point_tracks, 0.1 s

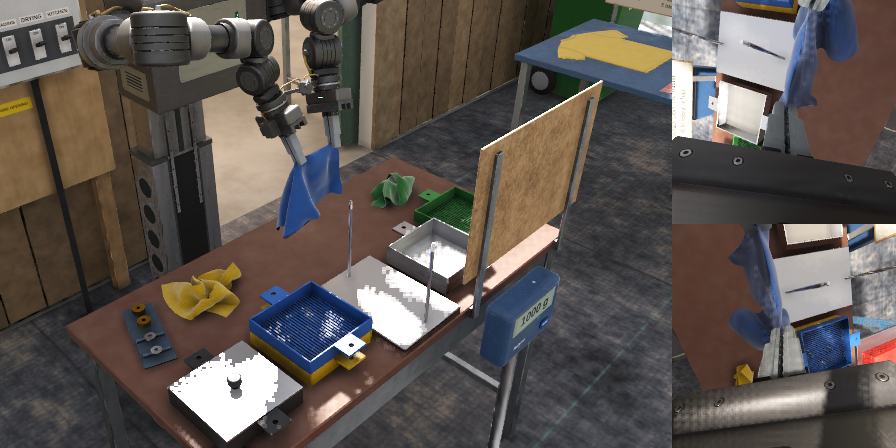R -83 -146 1576, 39 82 41, 67 5 -74, 2. L -4 -190 1643, 13 98 18, -67 -4 74, 2. Base. Camera 1049, 1 -83 -55
0: (275.0, 110.1, 1.527)
1: (294.9, 158.0, 1.584)
2: (301.2, 157.7, 1.567)
10: (326.5, 89.5, 1.622)
11: (330.0, 141.7, 1.651)
12: (336.4, 141.3, 1.635)
base: (0.000, 0.000, 0.000)

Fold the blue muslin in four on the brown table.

0: (275.0, 110.4, 1.526)
1: (295.2, 158.2, 1.582)
2: (300.8, 158.0, 1.568)
10: (326.5, 89.7, 1.622)
11: (330.4, 141.8, 1.650)
12: (336.2, 141.5, 1.635)
base: (0.000, 0.000, -0.001)
